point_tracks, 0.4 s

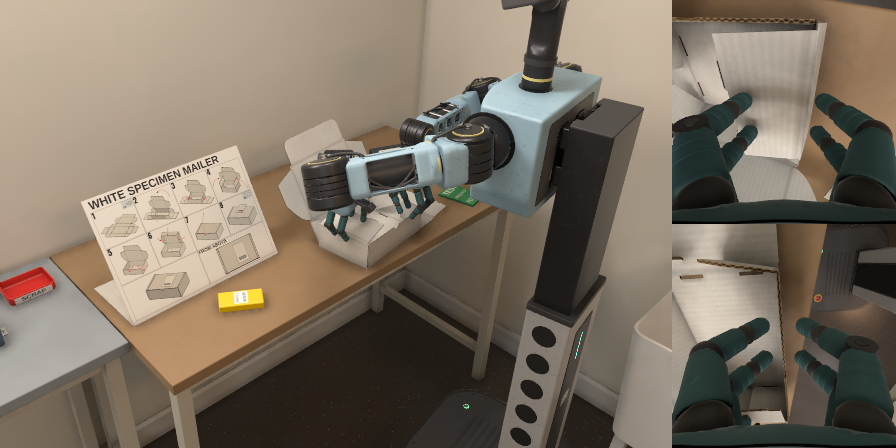R 198 -38 1744, -1 85 53, 74 36 -56, 23, tips 19 -21 129, 19 19 129, -19 19 129, -19 -20 129. L 33 1 1678, 12 63 76, -60 66 -45, 57, tips 18 36 131, 19 -37 131, -19 -36 131, -19 36 131. Base. Camera 991, 1 -85 -53
0: (412.9, 168.7, 1.680)
1: (403.1, 206.0, 1.756)
2: (416.2, 211.7, 1.732)
3: (0.019, -0.021, 0.129)
4: (0.019, 0.019, 0.129)
5: (-0.019, 0.019, 0.129)
6: (-0.019, -0.020, 0.129)
10: (342.7, 192.2, 1.587)
11: (338.7, 233.6, 1.661)
12: (356.6, 213.7, 1.696)
13: (0.018, 0.036, 0.131)
14: (0.019, -0.037, 0.131)
15: (-0.019, -0.036, 0.131)
16: (-0.019, 0.036, 0.131)
base: (0.000, 0.000, 0.000)

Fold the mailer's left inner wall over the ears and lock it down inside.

0: (411.0, 158.4, 1.691)
1: (401.7, 193.9, 1.777)
2: (414.7, 203.8, 1.732)
3: (0.019, -0.029, 0.131)
4: (0.019, 0.029, 0.131)
5: (-0.019, 0.027, 0.131)
6: (-0.019, -0.030, 0.130)
10: (342.6, 193.2, 1.588)
11: (340.0, 232.8, 1.665)
12: (354.3, 217.1, 1.694)
14: (0.019, -0.027, 0.131)
16: (-0.019, 0.035, 0.131)
